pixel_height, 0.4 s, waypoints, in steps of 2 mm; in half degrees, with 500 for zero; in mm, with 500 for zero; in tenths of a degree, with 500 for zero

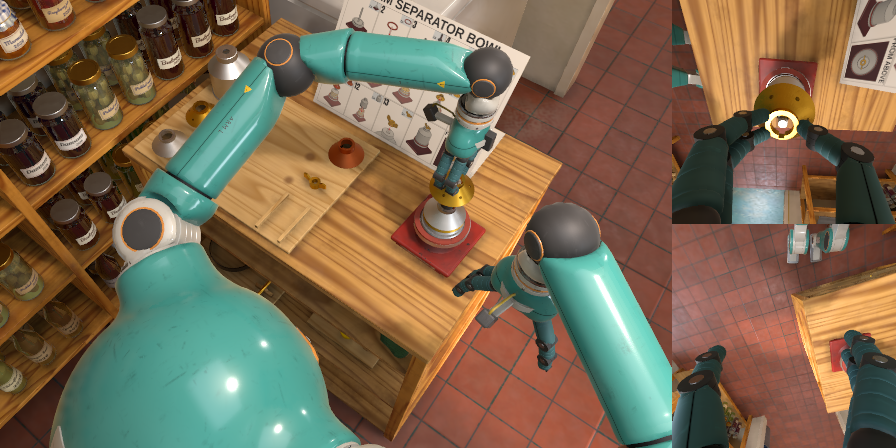R 235 739 295, 0 100 0, -64 0 77, 126, tips 0 -75 146, 12 74 147, -12 74 147. L 216 807 594, 0 100 -4, 62 4 78, 28, tips 0 22 145, 12 -23 146, -12 -22 147. Base. Camera 1814, 0 85 52, 100 0 0

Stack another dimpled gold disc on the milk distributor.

R503320538 L452185487496499501485t500485494i500514496m500513496 B500500500
